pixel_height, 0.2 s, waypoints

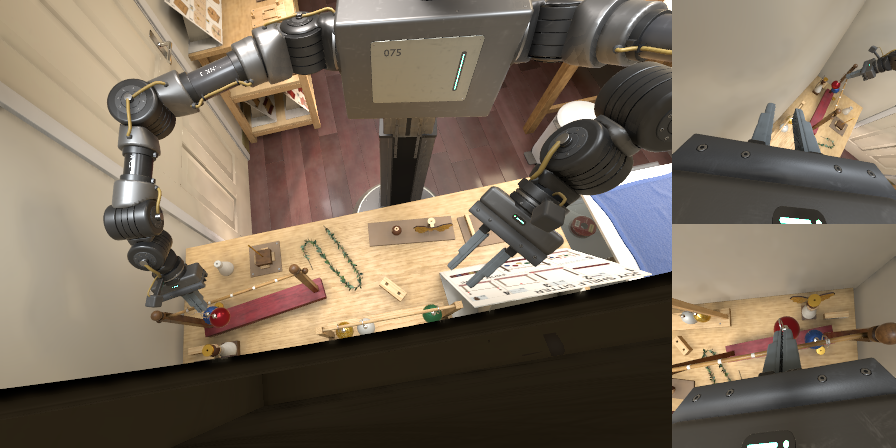R -458 778 111, 15 87 -47, -95 0 -30, 1. L 129 494 115, -63 58 -52, -64 0 77, 26. Base. Camera 1104, -13 92 38, 99 14 0

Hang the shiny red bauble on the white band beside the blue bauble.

R204299304500500500499 L464270610500500500500 B500500500
